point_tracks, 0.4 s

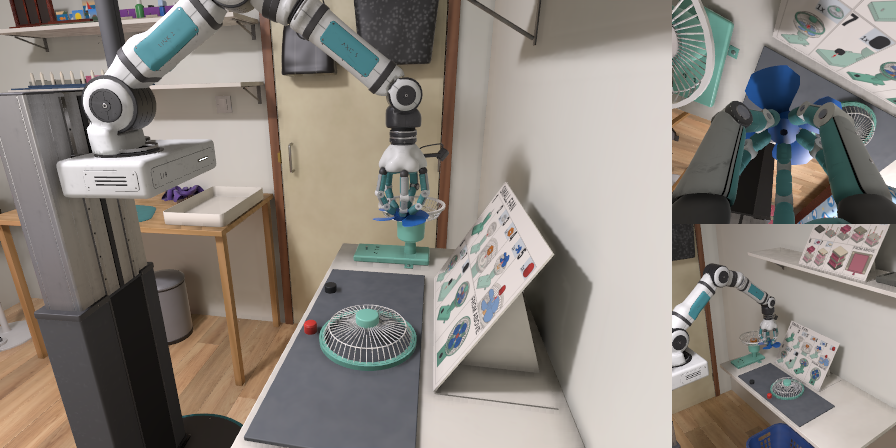R 154 -37 968, 4 95 32, -64 27 -72, 28, tips 0 -21 146, 21 -7 146, 13 18 146, -14 19 146, -22 -8 146. Base. Camera 1405, -3 -94 -33
0: (401.8, 155.4, 0.929)
1: (406.5, 204.4, 0.985)
2: (395.4, 209.5, 0.950)
3: (0.000, -0.021, 0.146)
4: (0.021, -0.007, 0.146)
5: (0.013, 0.018, 0.146)
6: (-0.014, 0.019, 0.146)
7: (-0.022, -0.008, 0.146)
base: (0.000, 0.000, 0.000)

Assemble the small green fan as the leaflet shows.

0: (408.0, 144.1, 1.023)
1: (409.4, 189.9, 1.076)
2: (404.4, 193.1, 1.049)
3: (0.000, -0.012, 0.141)
4: (0.005, -0.003, 0.138)
5: (0.004, 0.005, 0.139)
6: (-0.004, 0.009, 0.140)
7: (-0.007, -0.004, 0.139)
